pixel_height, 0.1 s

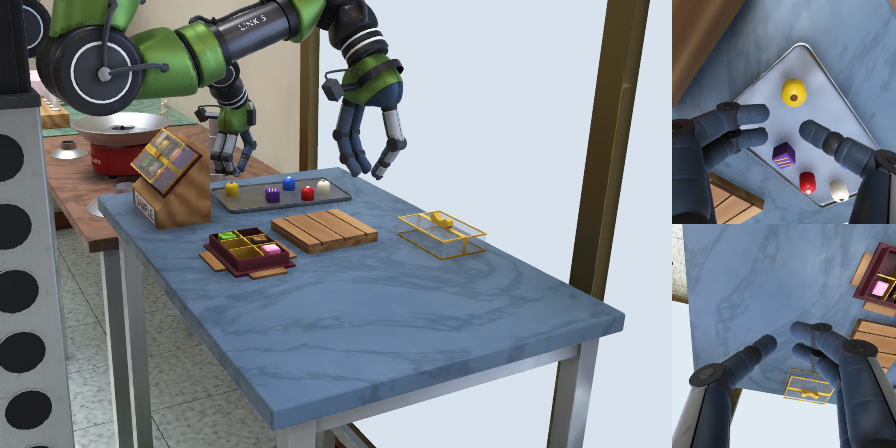R 53 288 1048, 0 100 0, -75 0 66, 12, tips 0 -15 145, 12 14 147, -12 14 147. L -190 438 1507, -1 100 -5, 37 5 93, 25, tips 0 22 130, 12 -20 131, -12 -21 131. Base. Camera 490, 1 34 94, 100 -2 0

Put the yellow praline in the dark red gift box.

R368165202500500500499t500500500i500500500m500500500 L230177039501496501500t500500500i500500500m500500500
